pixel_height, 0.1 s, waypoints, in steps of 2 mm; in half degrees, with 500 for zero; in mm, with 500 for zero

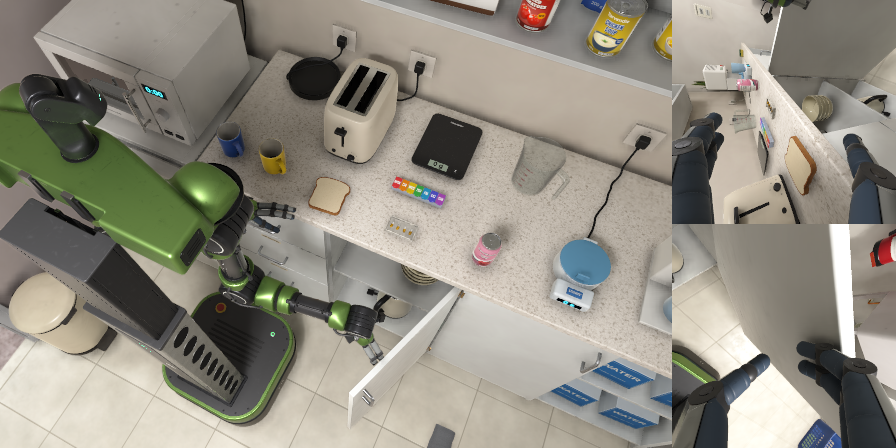R 84 1523 364, 32 88 -35, 49 -47 -74, 29, tips 0 -24 146, 12 22 146, -12 22 147. L -179 1335 712, 90 42 -12, -41 91 10, 126, tips 0 75 145, 12 -74 147, -12 -74 147. Camera 2430, -1 88 47, 100 1 0

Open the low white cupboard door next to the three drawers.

R389374453493509490501t500500500i500501500m500501500 L281220547
